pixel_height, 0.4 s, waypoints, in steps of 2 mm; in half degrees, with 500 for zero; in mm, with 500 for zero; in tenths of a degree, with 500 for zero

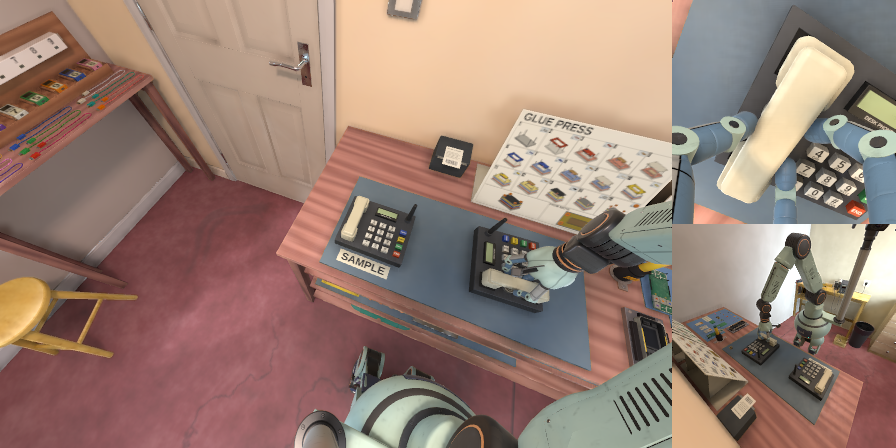R 475 622 174, -1 100 -1, 33 1 94, 38, tips 0 -31 147, 20 14 145, -21 14 145. Base. Camera 1508, 0 88 48, 100 0 0

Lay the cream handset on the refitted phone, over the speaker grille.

R515281437497499501485t500511497i496492497m503493498 B500500500
